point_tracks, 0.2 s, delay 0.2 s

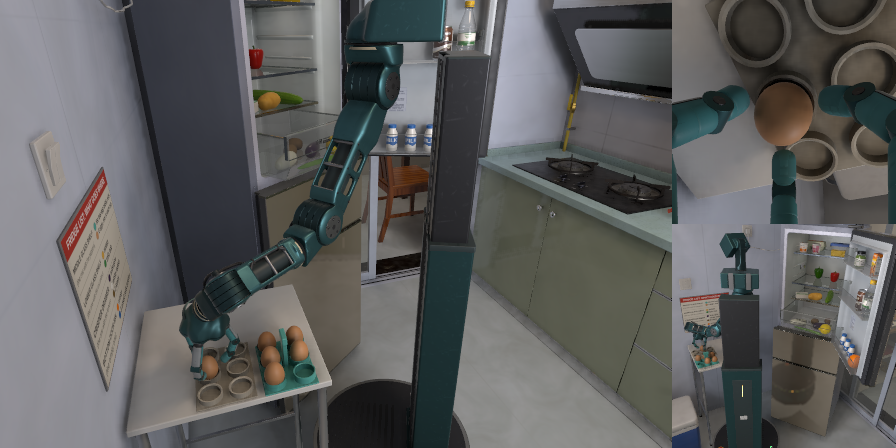R -280 298 931, -10 86 50, 81 36 -46, 53, tips 0 -35 153, 30 17 153, -30 17 153. Base. Camera 1529, -2 -91 -42
0: (203.8, 318.4, 0.871)
1: (195.7, 351.5, 0.947)
2: (218.3, 368.3, 0.914)
3: (0.000, -0.035, 0.153)
4: (0.030, 0.017, 0.153)
5: (-0.030, 0.017, 0.153)
base: (0.000, 0.000, 0.000)

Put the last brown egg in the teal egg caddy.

0: (204.1, 322.1, 0.876)
1: (200.2, 358.0, 0.945)
2: (213.9, 368.2, 0.925)
3: (0.000, -0.025, 0.153)
4: (0.023, 0.013, 0.153)
5: (-0.022, 0.012, 0.153)
